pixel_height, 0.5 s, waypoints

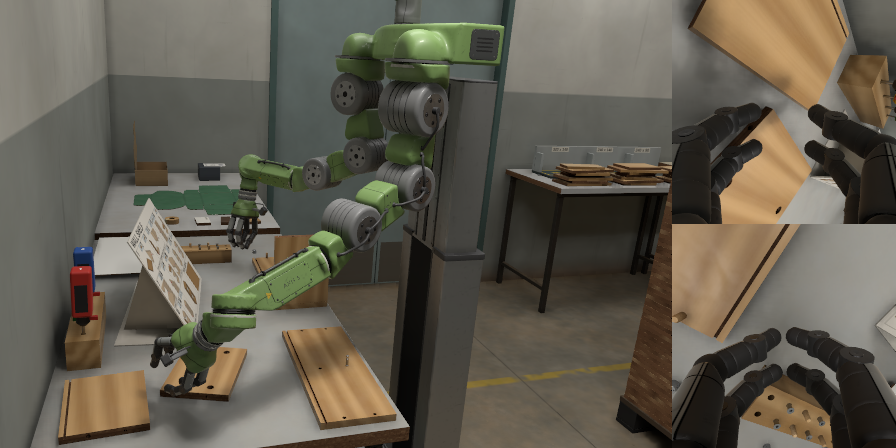R -283 621 1855, -10 98 -19, -56 -21 -80, 3, tips 18 -10 147, 18 10 147, -18 10 147, -18 -9 146. L -301 631 1053, -57 73 38, -59 -68 43, 39, tips 19 28 146, 18 -28 146, -18 -28 146, -18 28 147. Base. Camera 704, 2 28 96, 100 -6 0

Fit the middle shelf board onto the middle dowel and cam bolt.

R225255083482472500500t500500500i500500500m500500500r500500500 L169377060503495501501t500500500i500500501m500500500r500500500 B500500500
